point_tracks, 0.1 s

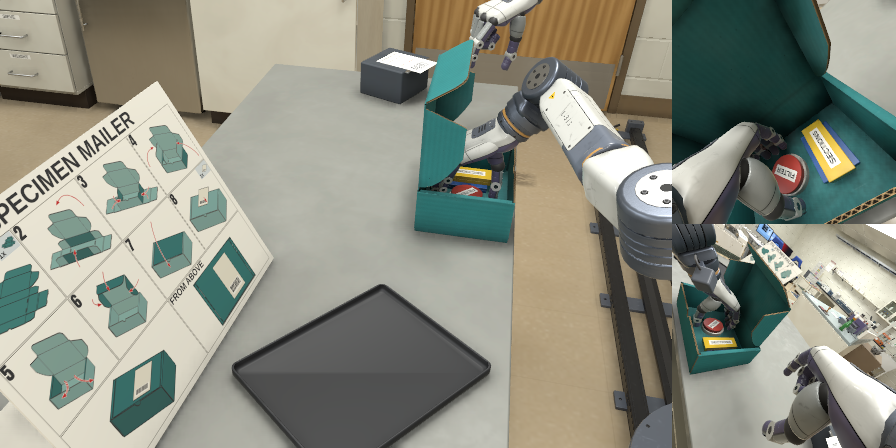R 288 -304 1210, -19 86 48, -88 7 -48, 45, tips 15 6 124, 15 88 125, 7 43 74, -10 40 66, -21 39 59. L 219 -58 1077, 0 82 57, 97 13 -18, 71, tips 15 -4 125, 22 -90 126, 4 -89 125, -13 -89 122, -27 -89 109. Base. Camera 1374, 0 -82 -57
0: (508.7, -4.3, 1.152)
1: (501.4, 62.0, 1.225)
2: (474.9, 60.4, 1.194)
3: (0.015, 0.006, 0.124)
4: (0.015, 0.088, 0.125)
5: (0.007, 0.043, 0.074)
6: (-0.010, 0.040, 0.066)
7: (-0.021, 0.039, 0.059)
10: (474.7, 123.2, 1.008)
11: (493.6, 191.7, 1.068)
12: (438.5, 185.3, 1.085)
13: (0.015, -0.004, 0.125)
14: (0.022, -0.090, 0.126)
15: (0.004, -0.089, 0.125)
16: (-0.013, -0.089, 0.122)
17: (-0.027, -0.089, 0.109)
base: (0.000, 0.000, 0.000)

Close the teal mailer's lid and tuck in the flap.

0: (508.6, -4.3, 1.152)
1: (501.4, 62.0, 1.225)
2: (474.9, 60.5, 1.194)
3: (0.015, 0.005, 0.124)
4: (0.015, 0.089, 0.125)
7: (-0.021, 0.039, 0.060)
10: (474.8, 123.1, 1.008)
11: (493.7, 191.7, 1.068)
12: (438.5, 185.2, 1.085)
13: (0.015, -0.003, 0.125)
14: (0.021, -0.090, 0.126)
15: (0.004, -0.090, 0.125)
16: (-0.013, -0.090, 0.122)
17: (-0.027, -0.092, 0.108)
